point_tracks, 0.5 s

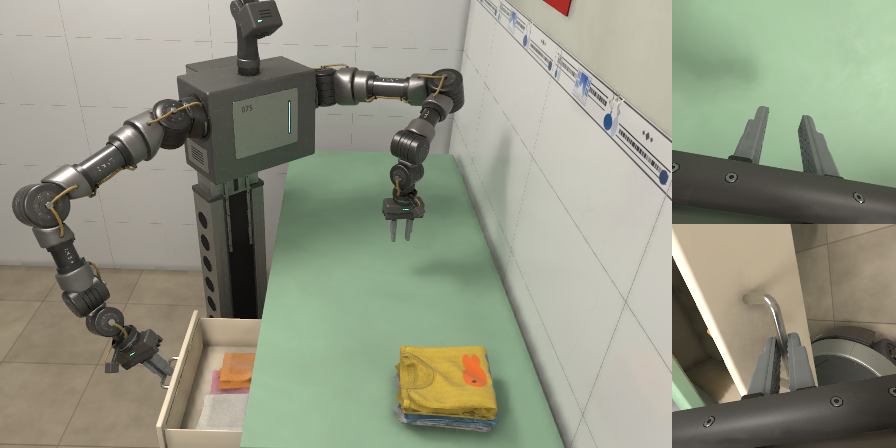R -437 379 1494, 58 70 43, -82 49 31, 10. L 189 36 1713, -3 85 53, -99 6 -16, 32. Base. Camera 1838, 3 -85 -53
0: (130.5, 342.5, 1.443)
1: (168.8, 368.5, 1.490)
2: (160.4, 373.3, 1.499)
10: (403.0, 199.9, 1.650)
11: (390.6, 235.9, 1.709)
12: (407.8, 234.8, 1.717)
base: (0.000, 0.000, 0.000)

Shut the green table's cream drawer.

0: (162.5, 343.8, 1.445)
1: (198.8, 370.1, 1.493)
2: (193.1, 373.3, 1.499)
10: (403.4, 200.1, 1.650)
11: (391.0, 236.2, 1.709)
12: (408.2, 235.0, 1.717)
